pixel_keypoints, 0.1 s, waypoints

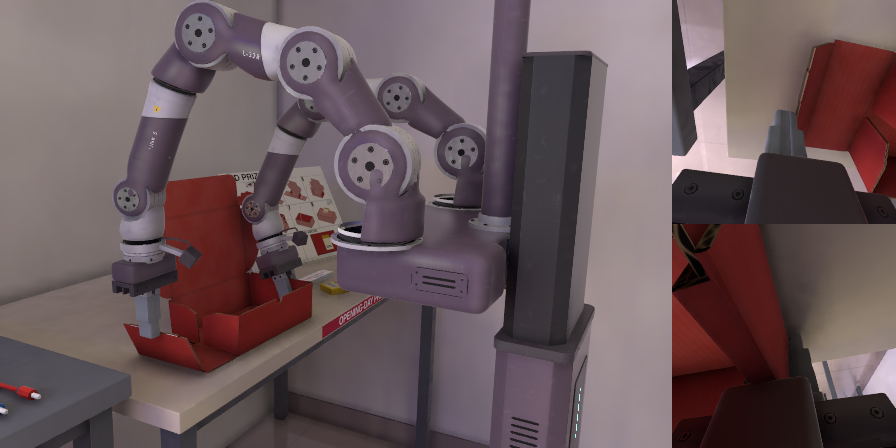R -92 175 1288, 33 94 -1, 50 -16 85, 13. L -308 174 975, 0 98 21, 49 -18 85, 0. Base. Camera 435, 2 -98 -18

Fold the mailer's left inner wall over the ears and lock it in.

R437545501455623502460618496 L294570476307671480294680475 B500500500
